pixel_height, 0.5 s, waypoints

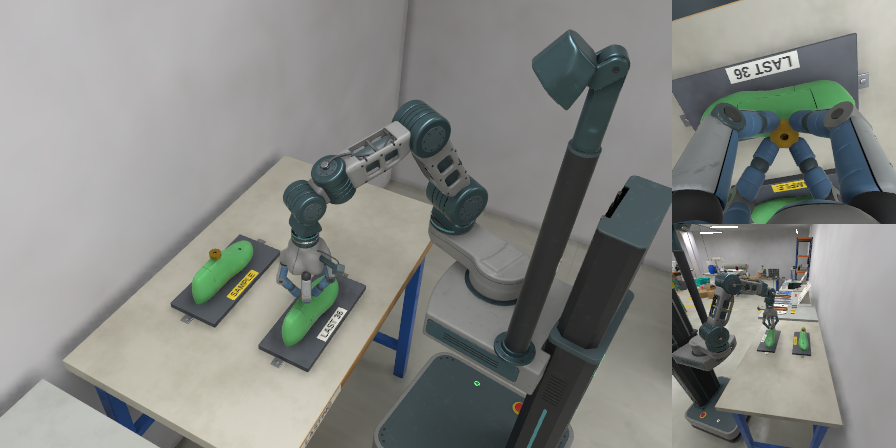R -45 1029 950, 0 100 0, -100 0 -5, 22, tips 0 -20 158, 21 0 157, 0 21 157, -20 0 157. Base. Camera 1149, 1 66 75, 100 -2 0

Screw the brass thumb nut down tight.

R305289122500633501485t500513494i482500491m500483491r517500491
